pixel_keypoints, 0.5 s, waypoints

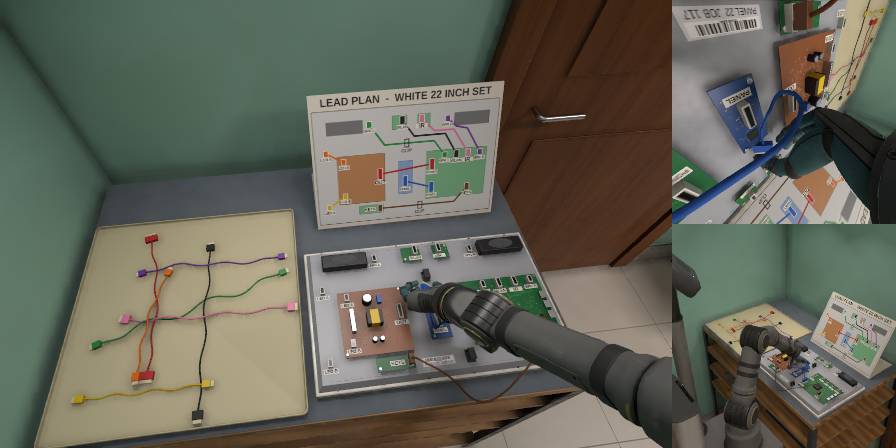R 176 124 770, 29 -23 93, -92 20 33, 25, tips 12 21 105, 18 58 106, 4 58 106. Base. Camera 1601, 0 -59 -81

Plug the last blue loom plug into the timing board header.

R588637523599595525580598519t500500500m500500500 B500500500
